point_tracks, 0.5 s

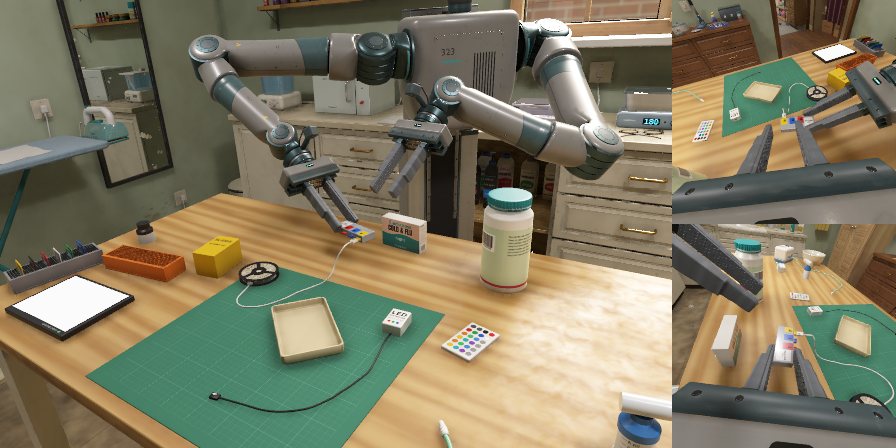R 18 -4 1028, 55 74 -39, -78 29 -55, 35. L 102 -74 992, -55 80 -24, -67 -25 70, 42. Camera 483, -7 -92 -39
0: (313.5, 181.6, 1.074)
1: (353.0, 217.5, 1.043)
2: (333.2, 224.9, 1.013)
10: (413.8, 143.2, 1.021)
11: (373.6, 184.3, 1.014)
12: (395.7, 190.1, 0.970)

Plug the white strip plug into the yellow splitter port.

0: (299.3, 197.4, 0.975)
1: (334.9, 241.2, 0.930)
2: (314.3, 247.4, 0.911)
10: (436.4, 121.9, 1.046)
11: (394.2, 161.4, 1.046)
12: (423.3, 167.6, 0.990)
